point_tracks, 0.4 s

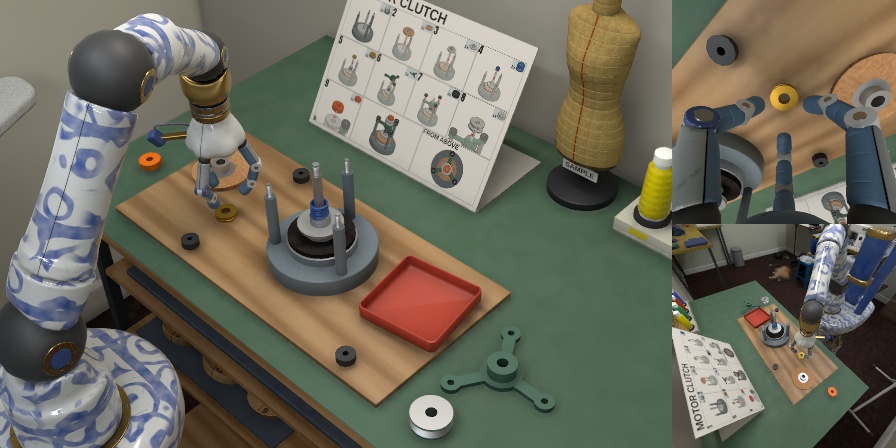R -181 -56 1612, 5 75 66, 40 -62 68, 46, tips 0 -31 146, 27 16 147, -27 16 146. Base. Camera 1872, -5 -75 -66
0: (212.7, 127.9, 1.533)
1: (212.8, 200.7, 1.590)
2: (232.2, 176.1, 1.635)
3: (0.000, -0.031, 0.146)
4: (0.027, 0.016, 0.147)
5: (-0.027, 0.016, 0.146)
base: (0.000, 0.000, 0.000)

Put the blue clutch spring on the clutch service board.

0: (212.3, 78.9, 1.465)
1: (211.7, 155.1, 1.525)
2: (233.1, 134.5, 1.562)
3: (0.000, -0.027, 0.146)
4: (0.021, 0.012, 0.145)
5: (-0.022, 0.013, 0.145)
